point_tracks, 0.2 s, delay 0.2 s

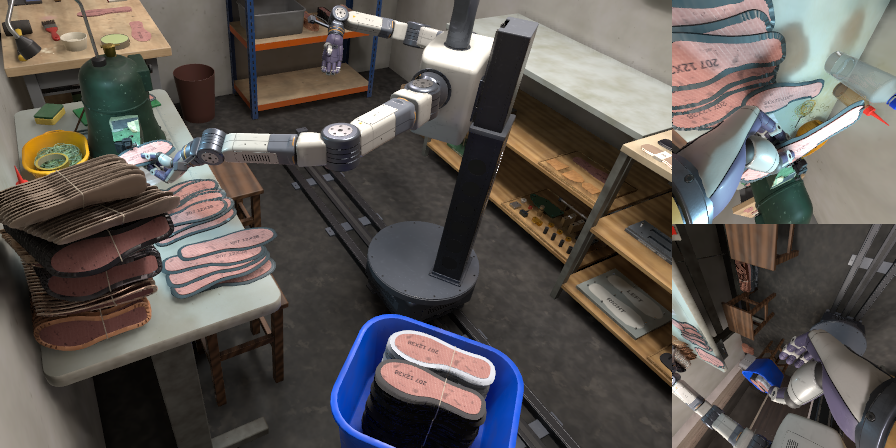R -32 -601 1912, -3 63 -77, -20 75 63, 46, tips 15 16 125, 21 77 126, 4 77 126, -13 78 122, -27 80 109. L -509 -171 1376, -92 -35 20, 17 -79 -59, 0, tips 15 -36 124, 22 -51 126, 4 -51 124, -12 -48 122, -28 -49 110. Base. Camera 1706, 6 -76 -65
0: (327.7, 49.3, 2.005)
1: (328.2, 52.9, 1.892)
2: (324.8, 69.8, 1.933)
3: (0.015, 0.016, 0.125)
4: (0.021, 0.077, 0.126)
5: (0.004, 0.077, 0.126)
6: (-0.013, 0.078, 0.122)
7: (-0.027, 0.080, 0.109)
10: (183.2, 174.0, 1.352)
11: (144.6, 156.0, 1.370)
12: (145.0, 162.5, 1.382)
13: (0.015, -0.036, 0.124)
14: (0.022, -0.051, 0.126)
15: (0.004, -0.051, 0.124)
16: (-0.012, -0.048, 0.122)
17: (-0.028, -0.049, 0.110)
base: (0.000, 0.000, 0.000)

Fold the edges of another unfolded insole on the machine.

0: (327.8, 49.4, 2.005)
1: (328.2, 52.9, 1.892)
2: (324.9, 69.8, 1.933)
6: (-0.013, 0.078, 0.121)
10: (186.1, 173.7, 1.354)
11: (150.5, 153.5, 1.380)
12: (150.7, 159.8, 1.392)
13: (0.015, -0.048, 0.120)
14: (0.020, -0.043, 0.122)
15: (0.004, -0.050, 0.123)
16: (-0.012, -0.046, 0.121)
17: (-0.028, -0.050, 0.110)
